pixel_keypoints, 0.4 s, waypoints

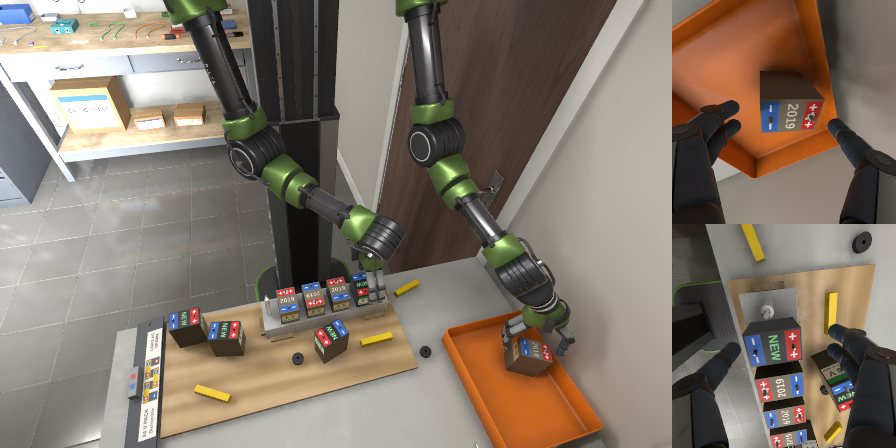R 85 151 908, 4 75 67, 25 64 -73, 97, tips 0 -58 145, 12 56 147, -12 56 147. L 473 292 829, 9 82 57, 96 8 -27, 97, tips 0 58 145, 12 -56 146, -12 -56 146. Base. Camera 901, 4 -68 -73

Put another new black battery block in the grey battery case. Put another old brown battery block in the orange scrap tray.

R519565410513597415540647392t500500500i500500500m500500500 L667602479681668473631646485t500499501i500499500m500499500 B500500500
